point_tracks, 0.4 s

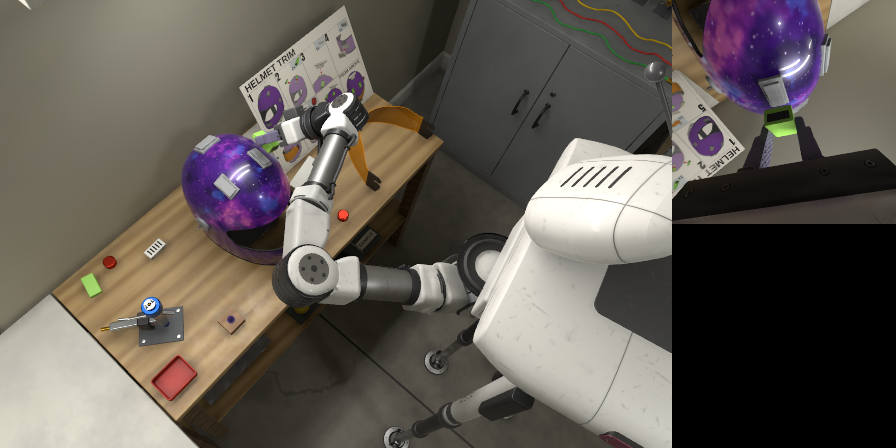R -156 -193 1172, -81 12 57, -49 38 -78, 31. Base. Camera 2083, 5 -44 -89
0: (307.3, 124.6, 1.104)
1: (272.3, 134.2, 1.192)
2: (258.7, 139.9, 1.152)
base: (0.000, 0.000, 0.000)

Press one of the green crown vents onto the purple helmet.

0: (308.6, 124.9, 1.106)
1: (269.6, 136.2, 1.183)
2: (264.3, 138.4, 1.167)
